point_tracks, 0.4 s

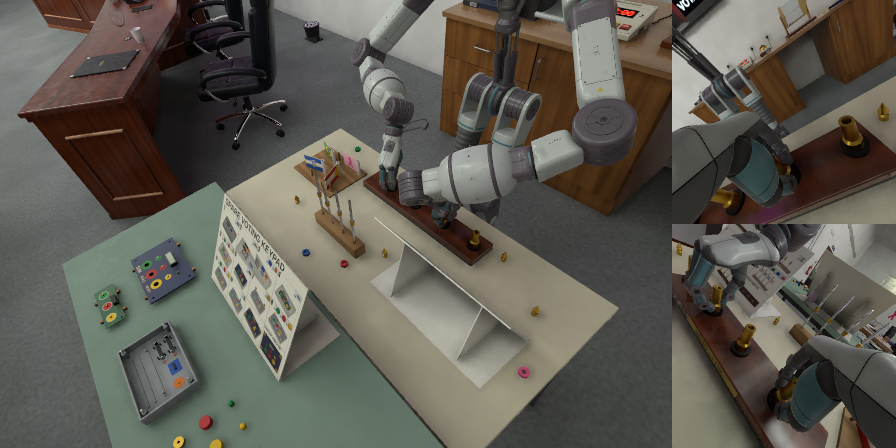R 202 -151 1414, 11 70 70, -48 66 -59, 16, tips 19 38 152, 34 76 154, 9 74 153. L 350 -17 1260, 18 63 75, -73 60 -34, 16, tips 26 -39 152, 33 -76 154, 8 -76 152. Base. Camera 1017, -14 -67 -73
0: (390.1, 154.1, 1.330)
1: (392.3, 178.5, 1.425)
2: (388.4, 184.4, 1.404)
3: (0.019, 0.038, 0.152)
4: (0.034, 0.076, 0.154)
5: (0.009, 0.074, 0.153)
10: (444.1, 192.0, 1.170)
11: (439.3, 221.0, 1.254)
12: (446.3, 214.4, 1.266)
13: (0.026, -0.039, 0.152)
14: (0.033, -0.076, 0.154)
15: (0.008, -0.076, 0.152)
base: (0.000, 0.000, 0.000)

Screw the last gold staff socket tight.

0: (390.6, 154.2, 1.328)
1: (392.0, 179.9, 1.418)
2: (389.2, 183.3, 1.406)
3: (0.031, 0.067, 0.141)
4: (0.031, 0.063, 0.149)
5: (0.009, 0.063, 0.148)
10: (443.8, 191.9, 1.171)
11: (440.4, 219.4, 1.258)
12: (445.0, 215.8, 1.265)
13: (0.018, -0.065, 0.142)
14: (0.031, -0.064, 0.149)
15: (0.008, -0.067, 0.148)
